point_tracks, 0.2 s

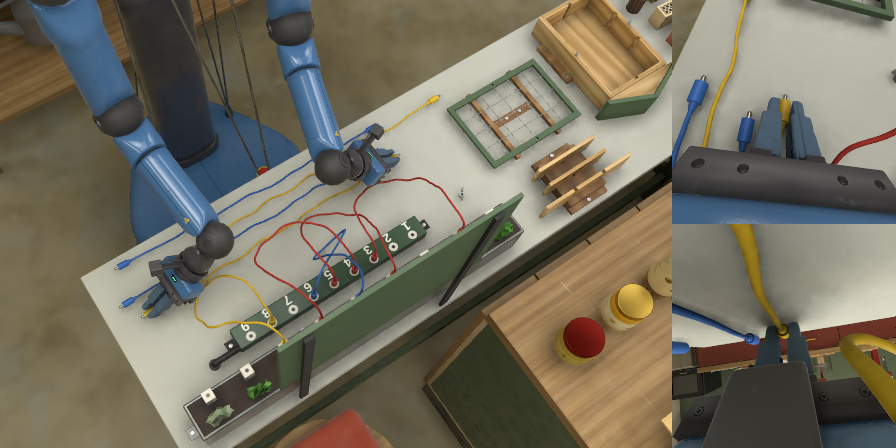R -384 177 1633, -65 65 40, 59 76 -27, 12. L 125 -151 1794, 59 -15 79, 57 77 -28, 12. Base. Camera 1620, 6 -37 -93
0: (184.5, 271.9, 1.584)
1: (147.9, 301.5, 1.637)
2: (155.9, 313.6, 1.628)
10: (359.7, 162.2, 1.699)
11: (393.4, 162.8, 1.790)
12: (385.2, 152.4, 1.799)
base: (0.000, 0.000, 0.000)

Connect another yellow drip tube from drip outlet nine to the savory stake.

0: (177.1, 263.7, 1.566)
1: (145.4, 298.3, 1.621)
2: (150.4, 305.6, 1.614)
10: (357.8, 149.1, 1.683)
11: (390.8, 153.9, 1.775)
12: (385.7, 147.7, 1.783)
